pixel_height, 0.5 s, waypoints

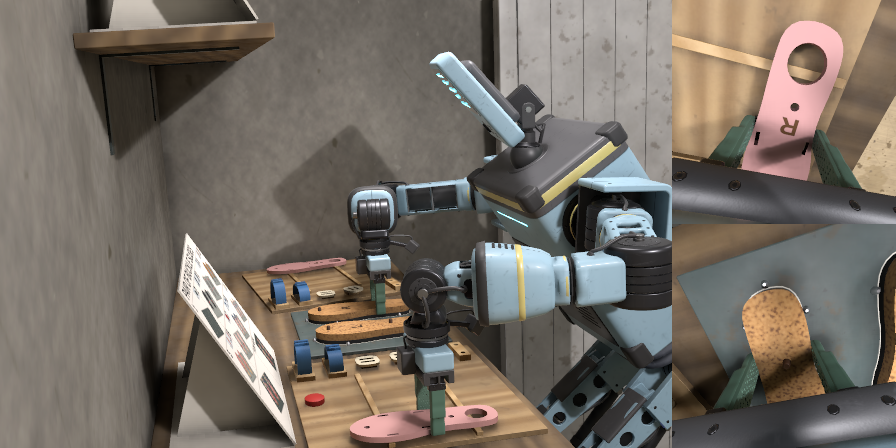R 63 527 1701, 0 100 0, 11 0 -99, 58. L 112 530 1118, 0 100 0, 17 0 -98, 66. Base. Camera 559, -1 19 98, 100 6 0

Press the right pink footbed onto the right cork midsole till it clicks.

R377304031500500500511 L429415029500500500490 B500500500
